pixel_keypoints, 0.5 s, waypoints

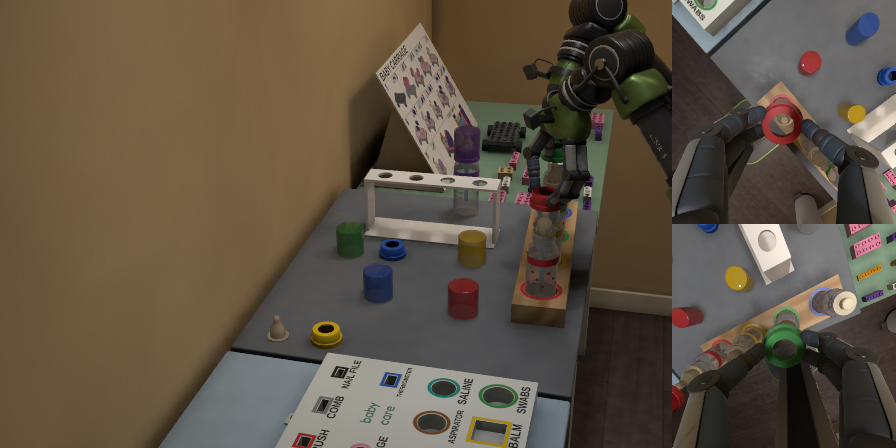R 381 -137 1609, -5 86 50, 60 -38 70, 36, tips 0 -27 145, 12 26 147, -12 26 146. L 327 -53 1445, -17 93 34, -47 -38 80, 36, tips 0 26 145, 12 -27 147, -12 -27 146. Base. Camera 831, -5 -89 -45

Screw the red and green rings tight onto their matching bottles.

R728316513711416516722404510t500511497i500491498m500491498 L725371517698474511715488519t500490497i500509497m500509498 B500500500
